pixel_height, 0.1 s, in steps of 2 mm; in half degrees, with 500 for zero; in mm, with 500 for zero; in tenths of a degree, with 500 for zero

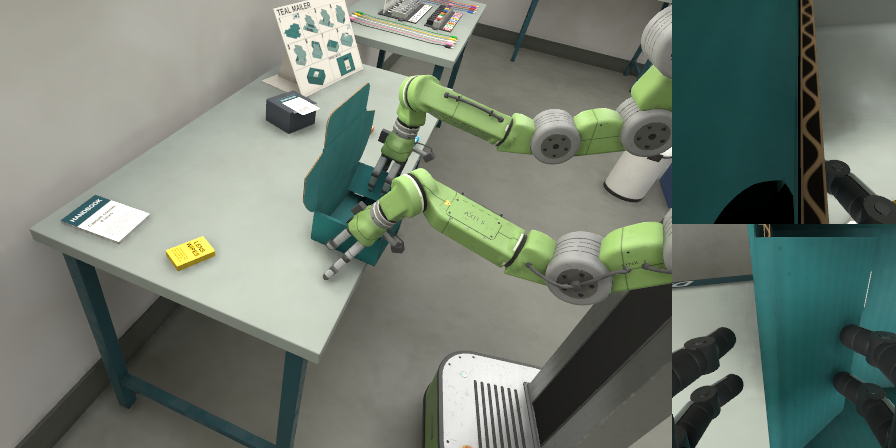R 214 649 946, -12 99 2, -43 -4 -90, 68, tips 18 -39 147, 18 45 147, -18 43 147, -18 -38 147. L 103 692 740, -44 85 27, -47 3 -88, 126, tips 18 101 130, 18 -107 124, -18 -4 145, -18 16 142. Base. Camera 1506, 9 65 76, 99 -13 0

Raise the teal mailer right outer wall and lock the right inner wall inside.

R380182424510501513494t500505500i500499500m500502500r500505500 L339251395500499502500i500500500m500511495r500487496 B500500500
